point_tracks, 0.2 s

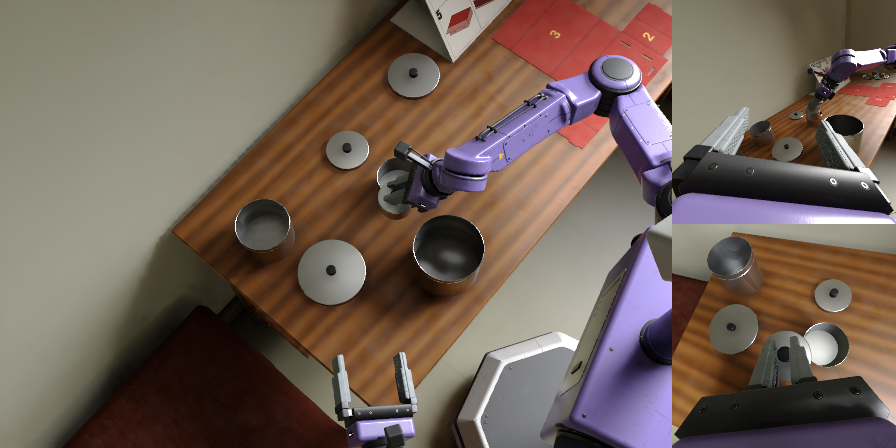R 114 -61 1462, -52 16 84, 26 -91 33, 19. L 53 220 1177, -14 -89 43, 94 2 33, 94. Camera 1495, -7 -36 -93
0: (431.9, 179.3, 1.361)
1: (390.8, 200.8, 1.455)
2: (395.6, 183.0, 1.469)
10: (381.0, 439.5, 1.125)
11: (401.6, 360.7, 1.196)
12: (334.6, 363.8, 1.158)

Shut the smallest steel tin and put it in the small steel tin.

0: (433.3, 158.6, 1.378)
1: (393.7, 176.9, 1.475)
2: (396.1, 168.0, 1.482)
10: (381.1, 439.6, 1.125)
11: (401.6, 360.8, 1.196)
12: (334.7, 363.9, 1.158)
